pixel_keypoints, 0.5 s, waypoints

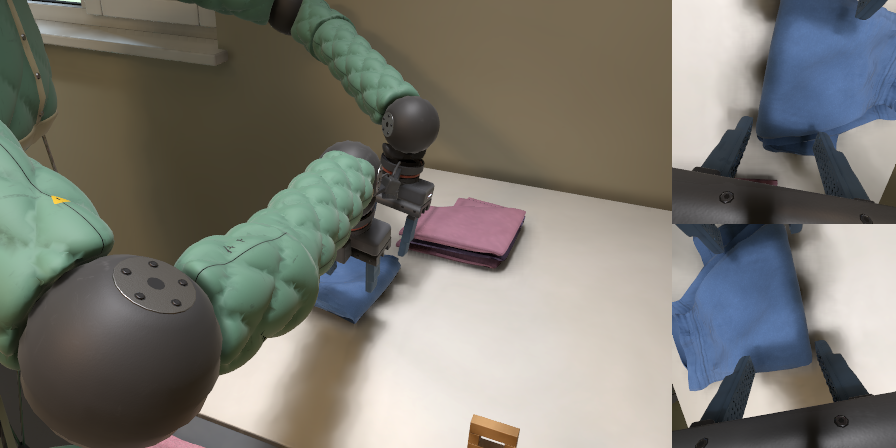R 23 78 1004, 3 69 72, 86 35 -37, 61. L 82 28 1097, -16 87 47, -86 -35 37, 61. Base. Camera 622, 0 -88 -47

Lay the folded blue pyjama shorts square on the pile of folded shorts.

R523499496499562498544594498 L573435495535513497577542498 B500500500
